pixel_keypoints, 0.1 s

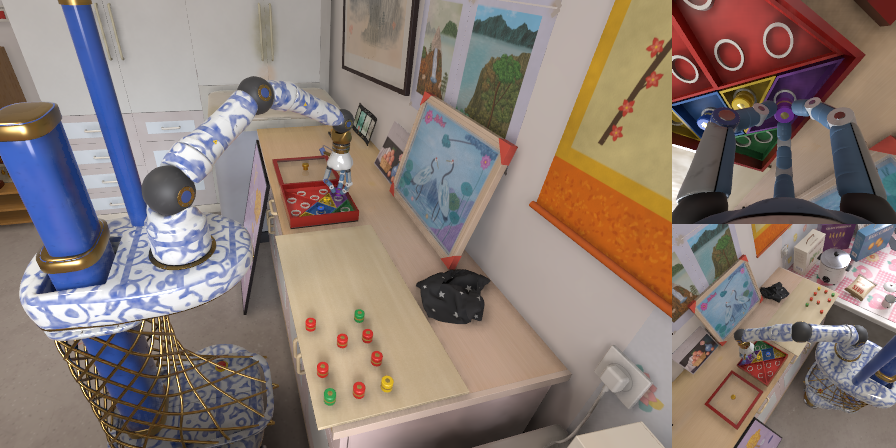R 10 -126 1373, -4 82 57, 97 -11 23, 20, tips 0 -18 146, 17 9 146, -14 9 146. Base. Camera 723, 4 -82 -56

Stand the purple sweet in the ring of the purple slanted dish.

R503406505498451506505450503t500508496i491494496m509496496 B500500500
